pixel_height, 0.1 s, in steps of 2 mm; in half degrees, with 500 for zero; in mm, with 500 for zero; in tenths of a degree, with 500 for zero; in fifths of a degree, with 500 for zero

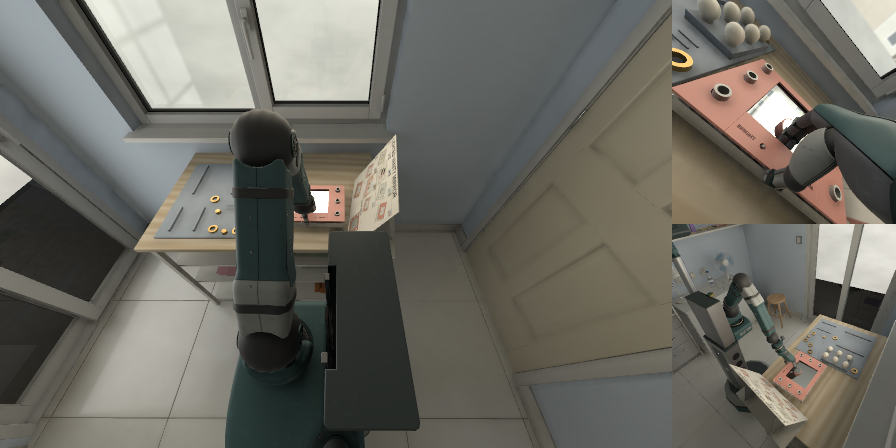R -116 722 608, 1 100 1, 2 -1 100, 43, tips 15 17 124, 21 75 126, 5 74 125. Base. Head -90 52. Camera 1528, 0 79 62, 100 0 0

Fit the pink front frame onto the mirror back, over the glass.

R307215402500500500507t500497500i500504500m500505500 B500500500 E501500
